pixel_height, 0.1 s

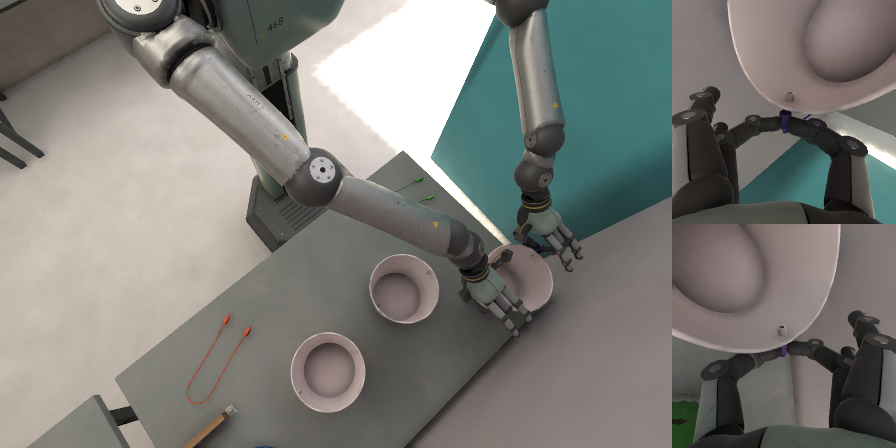R 371 906 118, 49 77 -40, 49 -63 -60, 4, tips 0 -12 129, 23 77 145, 0 10 131, -23 78 145. L 512 906 259, 37 77 -52, -60 62 51, 4, tips 0 12 129, 23 -77 145, 0 -10 131, -23 -77 145. Base. Camera 1029, -1 94 34, 100 1 0

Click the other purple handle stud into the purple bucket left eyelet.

R492306123500500500496t500522482i500500500m500467468r500500500 L539250123500500500496t500479483i500499500m500533465r500499500 B500500500
